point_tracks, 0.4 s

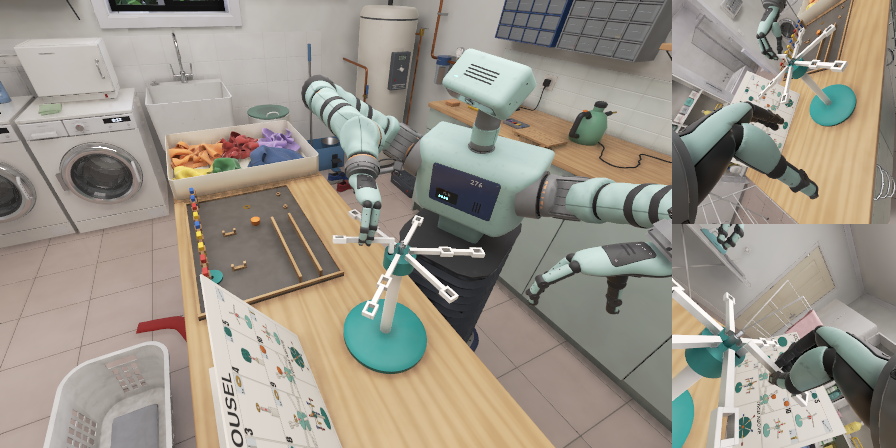R 54 26 571, -8 97 22, 4 23 -97, 3, tips 12 30 104, 17 45 105, 3 46 105. L 324 105 436, -2 81 59, 97 15 -17, 81, tips 13 10 103, 18 -89 104, 3 -90 105. Base. Camera 647, 2 -80 -60
0: (372.5, 169.9, 0.544)
1: (364.4, 235.8, 0.582)
2: (366.0, 239.2, 0.560)
3: (0.012, 0.030, 0.104)
4: (0.017, 0.045, 0.105)
5: (0.003, 0.046, 0.105)
10: (620.1, 230.2, 0.365)
11: (612.6, 306.8, 0.428)
12: (531.9, 292.7, 0.445)
13: (0.013, 0.010, 0.103)
14: (0.018, -0.089, 0.104)
15: (0.003, -0.090, 0.105)
base: (0.000, 0.000, 0.000)

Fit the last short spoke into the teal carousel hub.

0: (375.4, 171.4, 0.539)
1: (364.8, 235.4, 0.586)
2: (365.2, 239.3, 0.567)
3: (0.015, 0.048, 0.097)
4: (0.017, 0.032, 0.099)
5: (0.004, 0.040, 0.102)
10: (619.8, 230.1, 0.365)
11: (612.4, 306.7, 0.428)
12: (531.8, 292.7, 0.445)
